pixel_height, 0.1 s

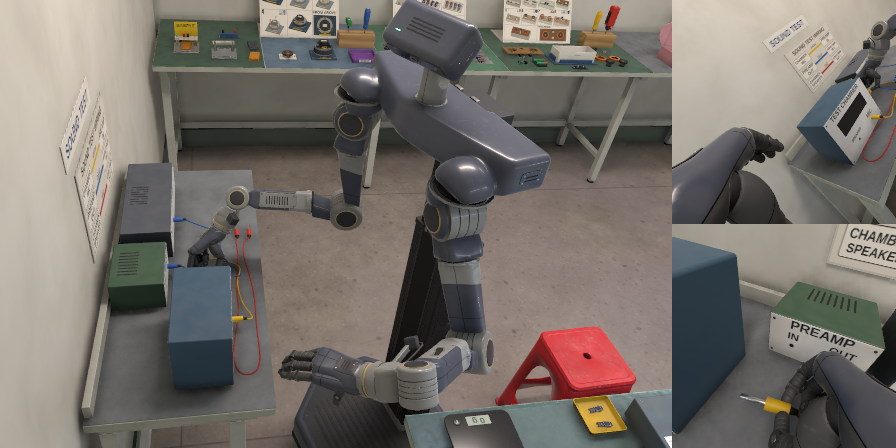R -257 1162 1185, 16 88 -44, -97 5 -26, 2, tips 18 34 106, 18 57 108, 6 45 63, -10 43 57, -22 42 51. L 41 943 697, -39 90 19, 81 44 -39, 96, tips 15 12 123, 21 -106 124, 4 -106 125, -13 -107 122, -28 -104 102. Base. Camera 1198, 6 62 78, 100 -9 0

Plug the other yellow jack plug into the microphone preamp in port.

R205275042498517495498t500509496i501491495m500500500r500500499l500500500 L313380256 B500500500
